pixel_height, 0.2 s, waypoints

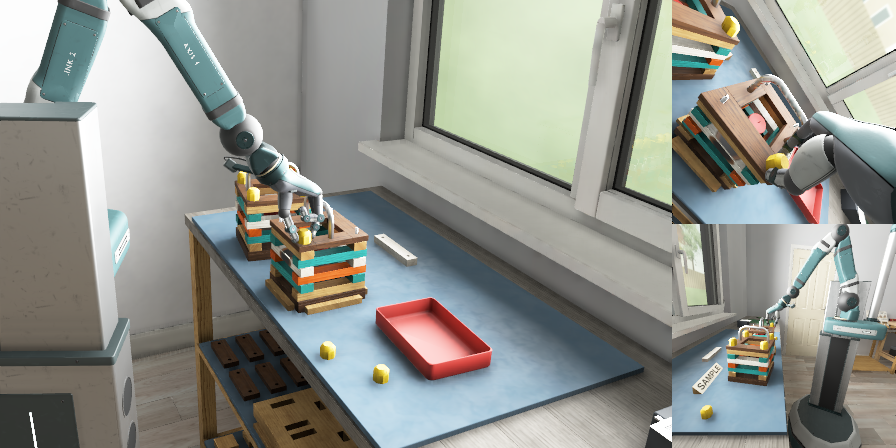R -44 540 1251, 12 98 -16, 85 -2 53, 10, tips 17 28 124, 16 63 124, 6 44 70. Base. Camera 714, 1 38 92, 100 -3 0

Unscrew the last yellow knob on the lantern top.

R304232176494491496502t498498499i499503500m500500502 B500500500
